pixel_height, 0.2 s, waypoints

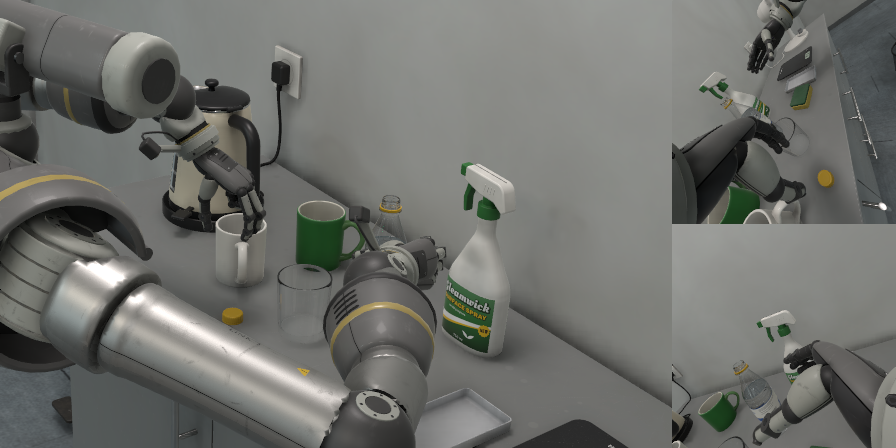R 118 663 1305, -31 40 86, 93 -5 36, 81, tips 13 -9 104, 18 87 105, 3 88 105, -11 88 102, -24 87 86. L -110 714 1445, 0 100 0, -95 0 31, 47, tips 12 -10 105, 20 -69 105, 5 -69 105, -9 -34 56, -18 -33 50. Camera 865, 3 43 90, 100 -7 0

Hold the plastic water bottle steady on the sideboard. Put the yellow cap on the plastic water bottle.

R400259171521505510500t500500500i500500499m500499500l500500500 L231253112500509500501t500500500i500500500m500500500r500500499l500500500
